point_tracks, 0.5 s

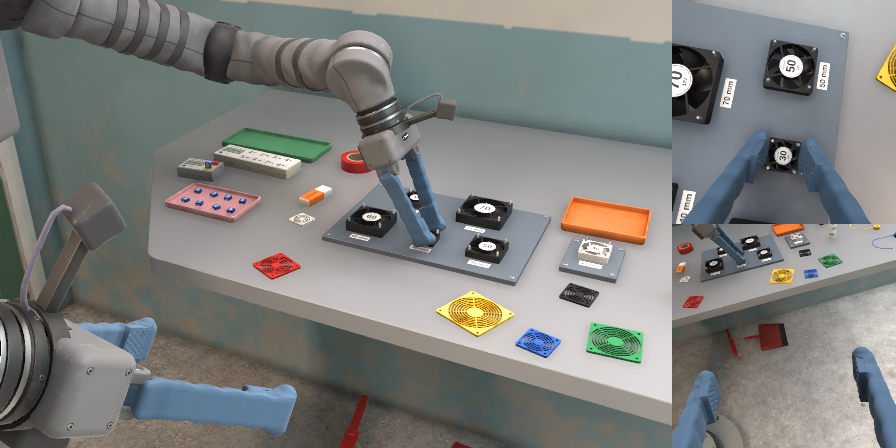R -96 107 536, 49 20 85, 81 26 -53, 124. L 132 8 1072, 40 88 25, -45 42 -79, 28. Camera 537, -1 -88 -47
0: (70.0, 365.2, 0.435)
1: (135.5, 337.8, 0.575)
2: (278.4, 410.9, 0.498)
10: (394.8, 153.1, 1.043)
11: (420.7, 235.7, 1.053)
12: (432.3, 221.3, 1.091)

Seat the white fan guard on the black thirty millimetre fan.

10: (393.9, 145.1, 1.033)
11: (421.1, 229.1, 1.042)
12: (432.3, 211.4, 1.090)
